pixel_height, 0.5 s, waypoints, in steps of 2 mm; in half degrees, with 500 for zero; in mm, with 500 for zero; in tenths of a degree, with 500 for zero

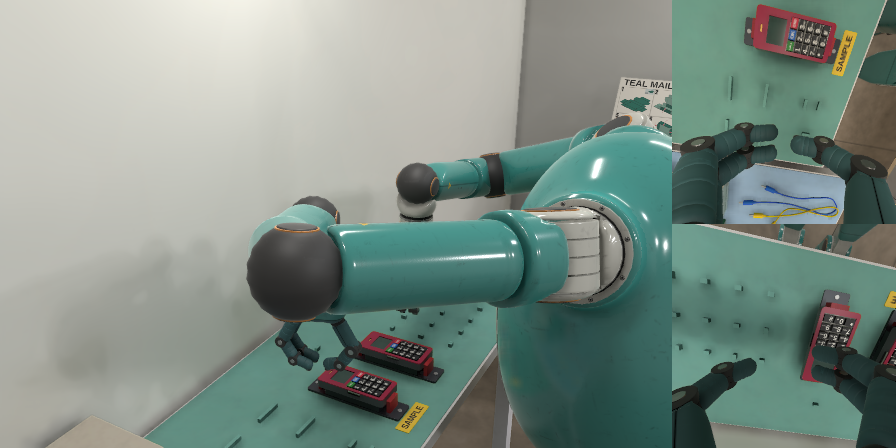R 129 660 1187, -1 100 0, -30 0 -95, 55, tips 0 -37 134, 12 36 135, -12 36 135. L -38 614 911, 1 100 0, 92 -1 -38, 12, tips 0 15 130, 12 -14 130, -12 -14 130. Base. Camera 1555, -1 39 92, 100 2 0

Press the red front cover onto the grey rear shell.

R444250470499444499501t500500499i500500500m500500500 L319366470500500500499t500501500i500499500m500501500
